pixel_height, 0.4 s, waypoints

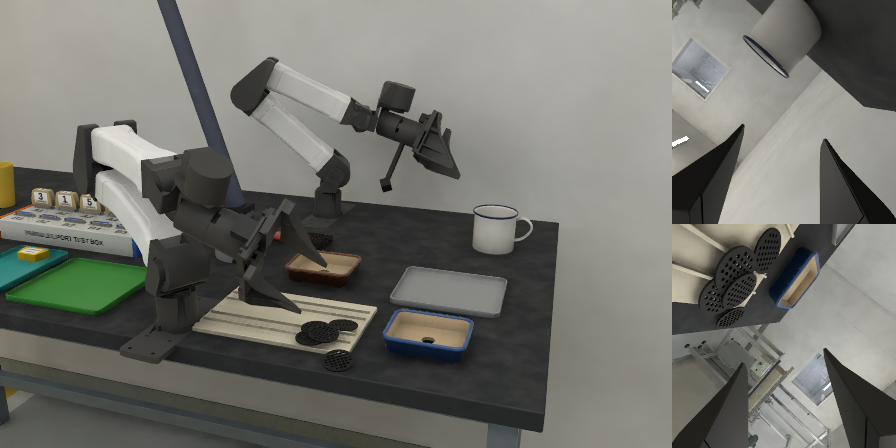R -38 385 862, 89 39 -23, 44 -62 65, 75. L 248 352 1391, 83 23 -50, 35 49 80, 75. Camera 487, 0 32 95, 100 -1 0

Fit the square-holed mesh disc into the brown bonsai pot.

R310292094489474504496
